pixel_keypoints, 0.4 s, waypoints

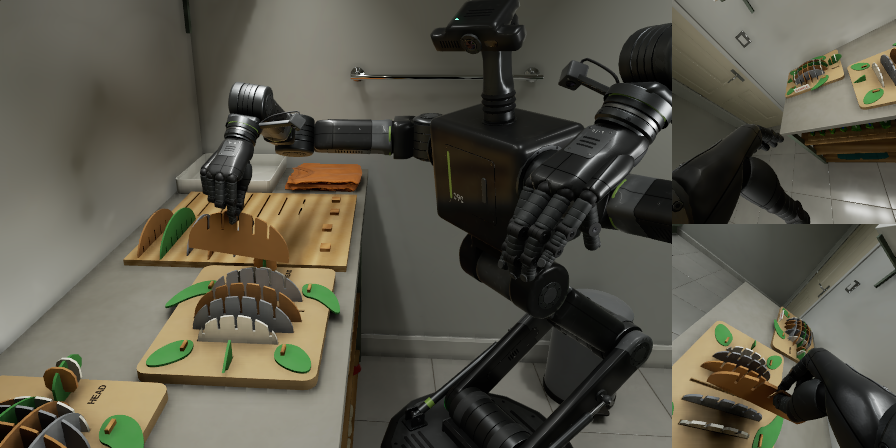R -187 -16 1013, -6 95 31, -28 28 -92, 0, tips 15 38 125, 16 53 126, 7 44 68, -10 41 61, -21 40 55. L 234 28 596, 1 92 38, 90 -17 39, 96, tips 15 12 123, 21 -106 124, 4 -106 125, -13 -107 122, -28 -104 102. Base. Camera 1362, -1 -93 -38

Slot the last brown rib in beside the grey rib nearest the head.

R407451490408545489404550488t501504499i501495498r500500500l500500500 L731374501753522501672552500 B500500500
